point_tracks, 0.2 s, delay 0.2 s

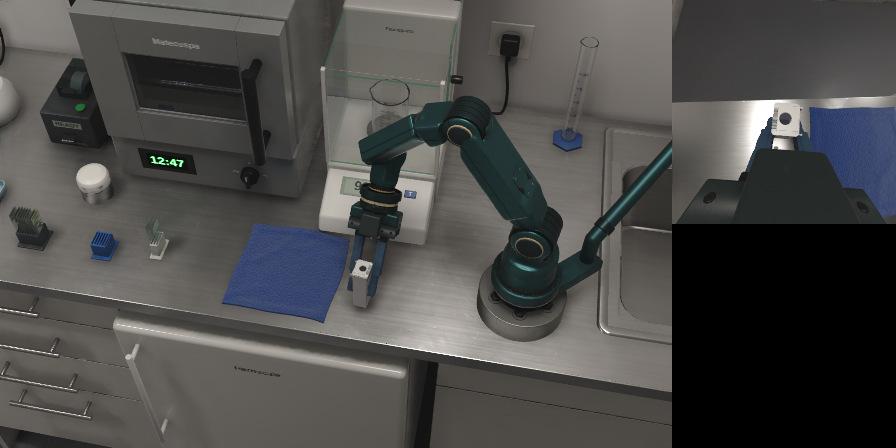R 45 104 1514, -18 95 27, -94 -24 23, 24. Camera 1299, -3 -64 -77
0: (374.8, 217.5, 1.481)
1: (373.7, 288.2, 1.509)
2: (349.2, 281.4, 1.519)

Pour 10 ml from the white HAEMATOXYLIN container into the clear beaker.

0: (398.7, 189.8, 1.463)
1: (382.1, 257.4, 1.503)
2: (364.0, 245.8, 1.519)
